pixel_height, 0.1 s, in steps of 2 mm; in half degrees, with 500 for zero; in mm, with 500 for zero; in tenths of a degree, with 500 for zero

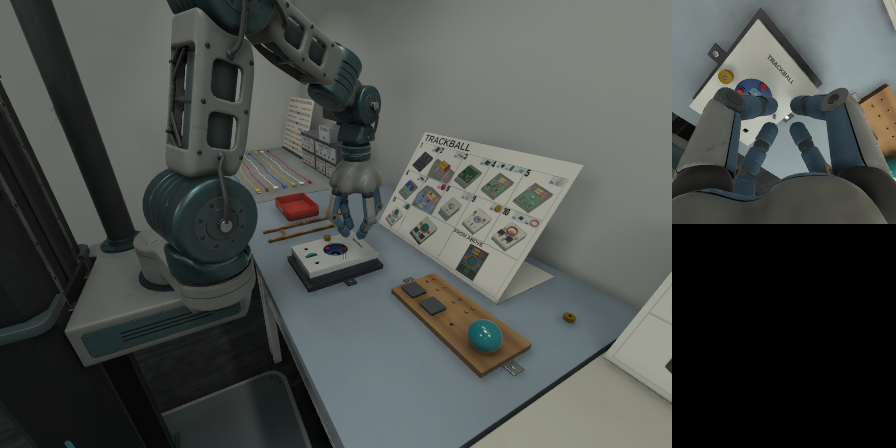R 36 315 613, -1 100 0, 47 0 -88, 28, tips 0 -23 157, 24 0 157, 0 24 158, -24 0 157. Base. Camera 1224, -1 45 90, 100 2 0

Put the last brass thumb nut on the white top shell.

R374231457499498500499i500500500m500500500r501500500 B500500500
